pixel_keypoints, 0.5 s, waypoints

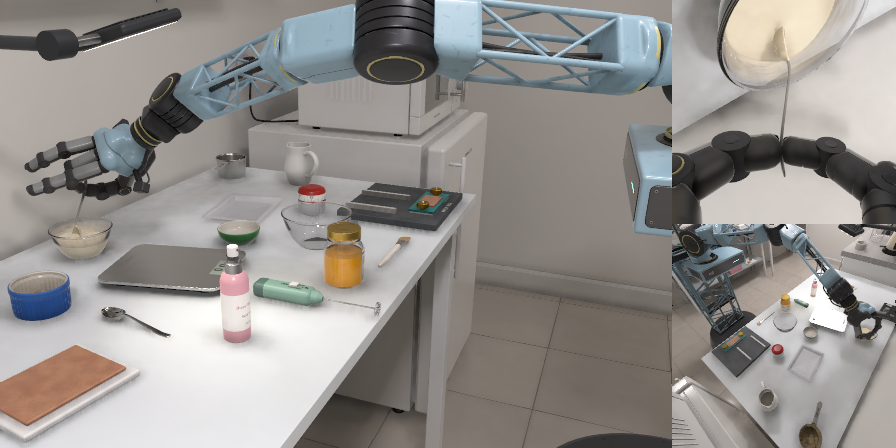R -491 -64 1300, -77 55 34, -52 -23 -82, 0, tips 0 -13 157, 30 104 173, 0 7 159, -30 94 176. Camera 492, 0 -94 -34

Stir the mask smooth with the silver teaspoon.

R305396495269453497258447493t500507496i500503498m500487493r500500500
